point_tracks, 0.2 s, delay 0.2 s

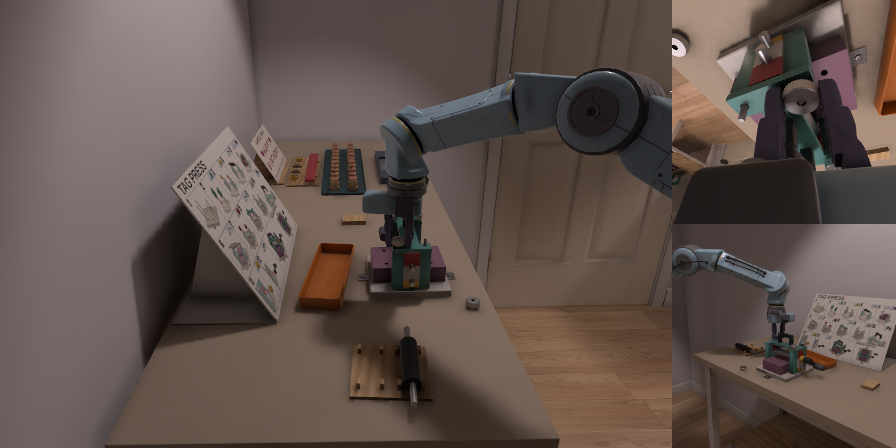R 128 27 930, 3 92 39, -98 -6 21, 25. Base. Camera 529, -3 -91 -41
0: (406.0, 175.8, 0.882)
1: (416.4, 238.4, 0.925)
2: (392.2, 236.8, 0.934)
base: (0.000, 0.000, 0.000)

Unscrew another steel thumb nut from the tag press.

0: (407.2, 175.9, 0.877)
1: (418.8, 242.1, 0.908)
2: (391.3, 234.0, 0.942)
